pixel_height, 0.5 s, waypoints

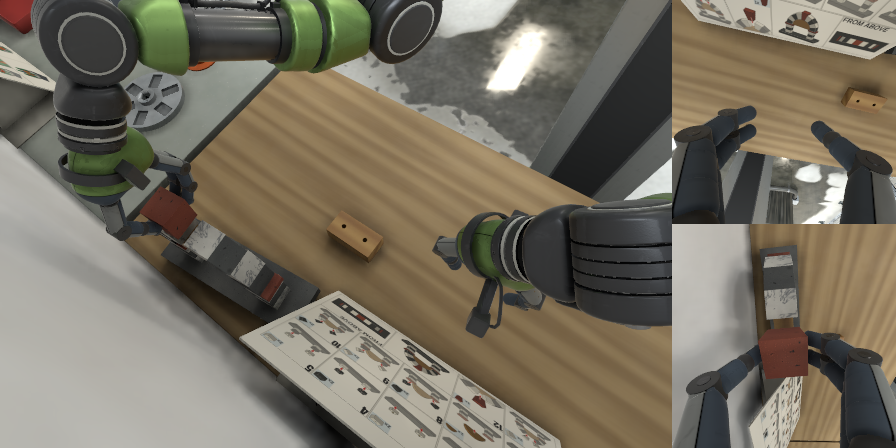R -286 447 236, 1 100 0, 51 0 86, 38, tips 0 -27 144, 12 28 146, -12 28 146. L 124 508 147, 7 99 9, -86 1 50, 60, tips 0 39 145, 12 -38 146, -12 -38 147. Base. Camera 739, -12 91 41, 99 13 0

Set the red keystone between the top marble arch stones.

R172217266500500500485t500521493i500483496m500483495 L483275231500501500501t500500500i500500500m500500500 B500501500
